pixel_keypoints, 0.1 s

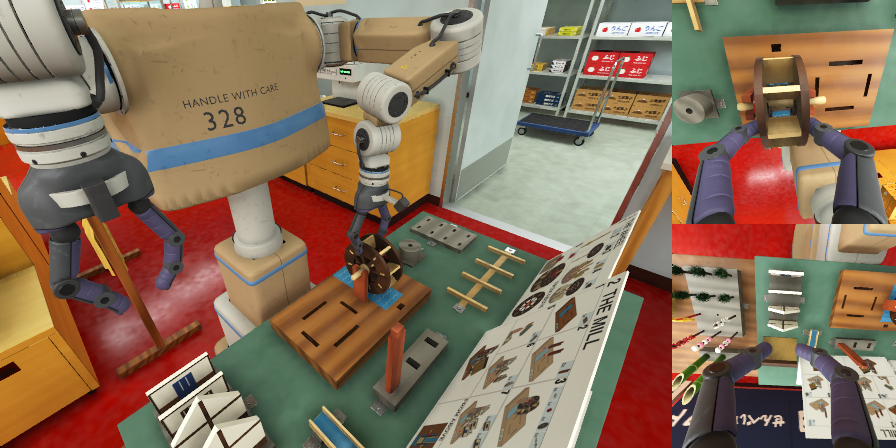R -203 68 343, 5 83 55, 69 -42 58, 26, tips 0 -22 146, 0 21 146. L 73 41 727, -1 86 51, -72 34 -60, 48, tips 0 32 146, 0 -32 146. Base. Camera 597, -4 -83 -55

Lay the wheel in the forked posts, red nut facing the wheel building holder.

R253441500t500500500i500500500 L535453500520536497542517503t500505500i500495500 B500500500
